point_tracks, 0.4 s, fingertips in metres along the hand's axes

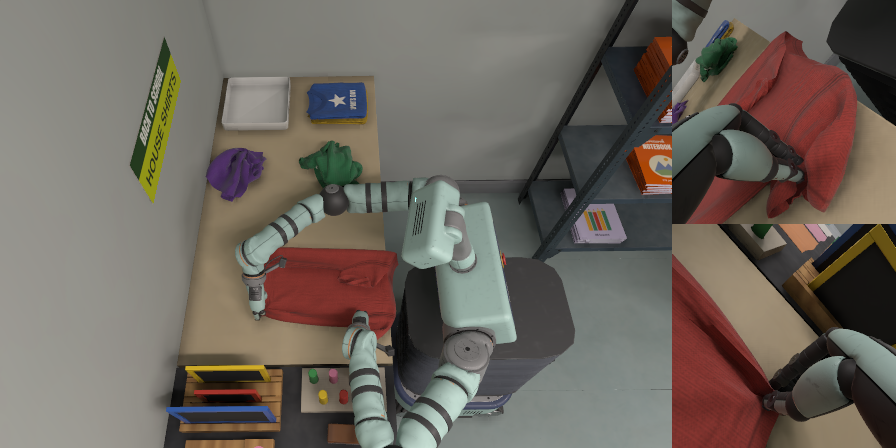R -209 250 1388, 1 52 86, -3 86 -52, 1, tips 12 30 105, 17 42 105, 4 43 105. L 71 296 1355, 1 52 86, 1 86 -52, 0, tips 12 -33 106, 18 -41 105, 7 -43 107. Base. Camera 2129, -1 -52 -86
0: (255.3, 294.1, 1.285)
1: (262.1, 307.1, 1.393)
2: (261.3, 313.9, 1.383)
3 thumb: (0.012, 0.030, 0.105)
4 index: (0.017, 0.042, 0.105)
5 middle: (0.004, 0.043, 0.105)
10: (361.8, 313.7, 1.252)
11: (360.5, 332.5, 1.350)
12: (360.2, 325.6, 1.360)
13 thumb: (0.012, -0.033, 0.106)
14 index: (0.018, -0.041, 0.105)
15 middle: (0.007, -0.043, 0.107)
base: (0.000, 0.000, 0.000)

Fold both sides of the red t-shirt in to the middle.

0: (254.4, 292.1, 1.280)
1: (261.3, 305.4, 1.388)
2: (260.6, 312.0, 1.378)
3 thumb: (0.015, 0.053, 0.095)
4 index: (0.016, 0.029, 0.099)
5 middle: (0.004, 0.036, 0.102)
10: (362.2, 309.3, 1.241)
11: (361.0, 328.6, 1.339)
12: (360.7, 321.6, 1.349)
13 thumb: (0.016, -0.062, 0.094)
14 index: (0.016, -0.025, 0.098)
15 middle: (0.004, -0.033, 0.101)
